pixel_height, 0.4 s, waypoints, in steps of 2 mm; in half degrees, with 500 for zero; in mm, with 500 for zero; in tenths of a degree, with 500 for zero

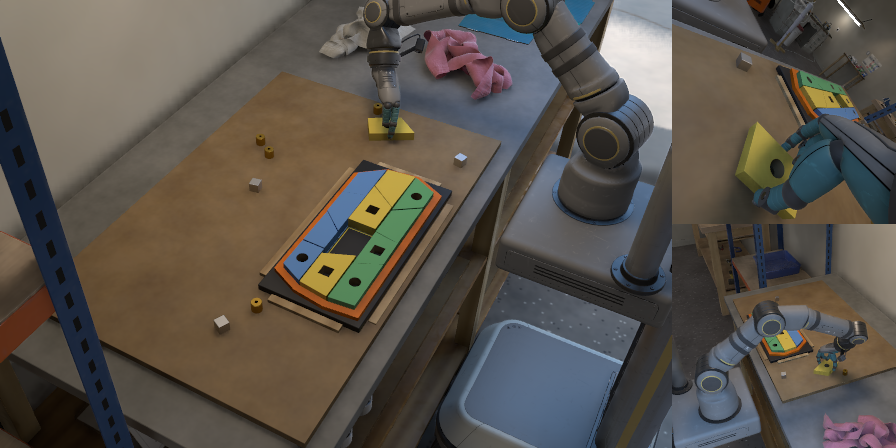R 116 923 1264, 0 100 0, 3 0 -100, 33, tips 13 7 105, 13 70 106, 5 36 62. Base. Camera 1798, 1 69 73, 100 -1 0

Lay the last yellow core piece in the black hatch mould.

R388121440500500500484t501512499i501488499m500500495 B500500500
